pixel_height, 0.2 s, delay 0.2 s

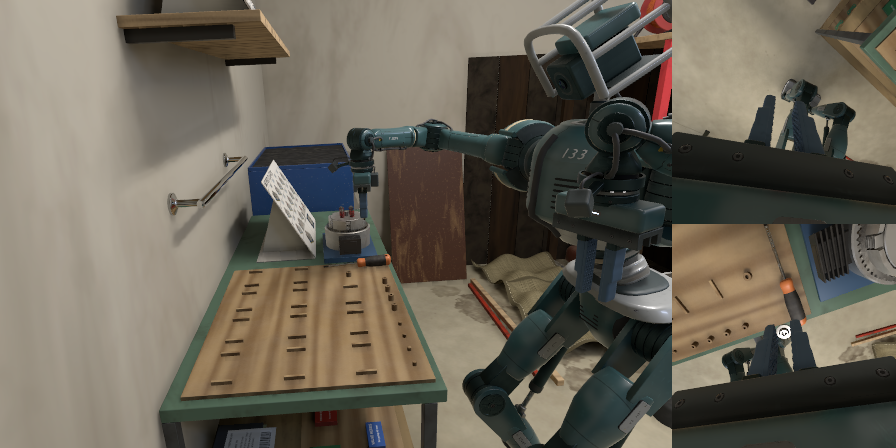R 64 354 1204, 1 100 -1, 9 0 100, 16. L 329 269 519, 1 100 0, -45 0 90, 21. Base. Camera 536, -1 30 95, 100 5 0

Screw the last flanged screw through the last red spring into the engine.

R353200186501507501494 L594286266 B500500500
